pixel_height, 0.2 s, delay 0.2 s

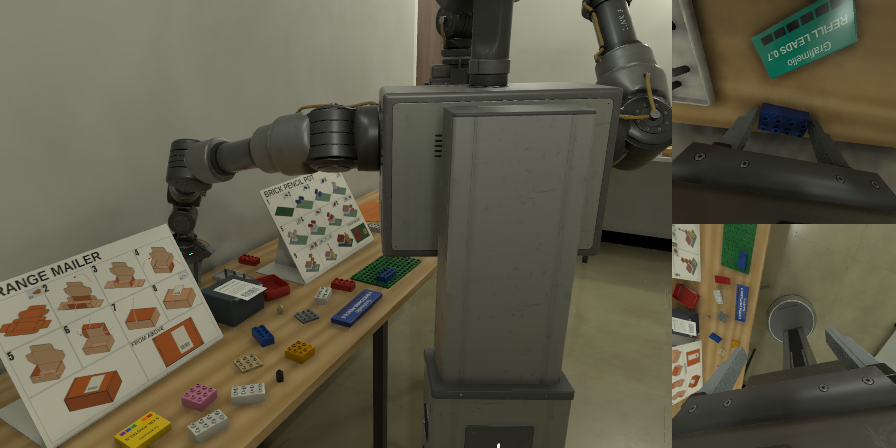R 259 148 1127, 0 100 0, 100 0 -5, 110. L -449 612 1305, -13 99 10, -62 0 -79, 71. Base. Camera 633, -1 32 95, 100 3 0

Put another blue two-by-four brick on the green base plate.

R453120485 L184283022500500500460 B500500500
